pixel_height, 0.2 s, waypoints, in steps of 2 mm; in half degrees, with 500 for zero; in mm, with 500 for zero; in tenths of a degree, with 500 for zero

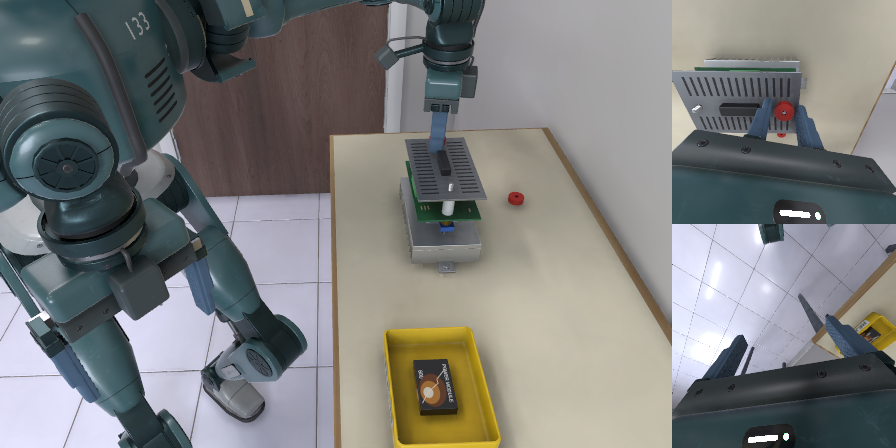R -178 379 279, 0 100 0, 67 0 74, 110. L 143 435 689, 0 100 -1, 20 1 98, 32. Base. Camera 1325, -2 66 75, 100 3 0

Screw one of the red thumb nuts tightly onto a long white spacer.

R148339473 L436137445500500500500
